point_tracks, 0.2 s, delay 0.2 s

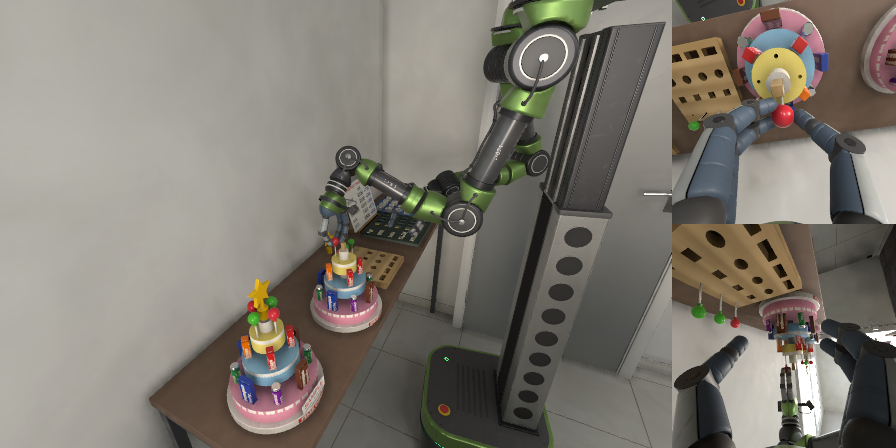R 244 13 1161, -55 81 -20, 67 28 -69, 81, tips 0 -50 146, 12 48 147, -12 48 147. L -4 47 950, 4 91 42, -69 33 -65, 17, tips 0 18 146, 12 -16 147, -12 -16 147. Base. Camera 1514, -5 -90 -42
0: (416.8, 200.5, 1.184)
1: (390.1, 222.6, 1.195)
2: (412.2, 230.5, 1.126)
3: (0.000, -0.050, 0.146)
4: (0.012, 0.048, 0.147)
5: (-0.012, 0.048, 0.147)
10: (331.8, 201.5, 0.900)
11: (329.3, 240.7, 0.938)
12: (337.7, 236.3, 0.962)
13: (0.000, 0.018, 0.146)
14: (0.012, -0.016, 0.147)
15: (-0.012, -0.016, 0.147)
base: (0.000, 0.000, 0.000)

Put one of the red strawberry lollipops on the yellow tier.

0: (390.6, 198.4, 1.171)
1: (372.9, 226.2, 1.198)
2: (386.8, 231.2, 1.152)
3: (0.000, -0.031, 0.146)
4: (0.012, 0.030, 0.147)
5: (-0.012, 0.030, 0.147)
10: (331.4, 194.0, 0.887)
11: (327.7, 234.7, 0.923)
12: (338.4, 229.2, 0.953)
13: (0.000, 0.022, 0.146)
14: (0.012, -0.022, 0.147)
15: (-0.012, -0.021, 0.147)
